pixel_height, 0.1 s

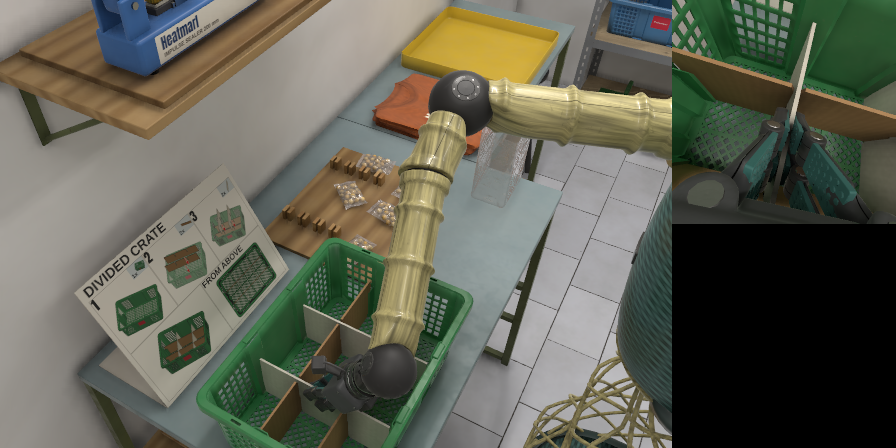R -49 1040 613, -50 82 29, 51 0 86, 3. Camera 1134, -1 70 71, 100 2 0

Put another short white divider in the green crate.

R319395092500500500522
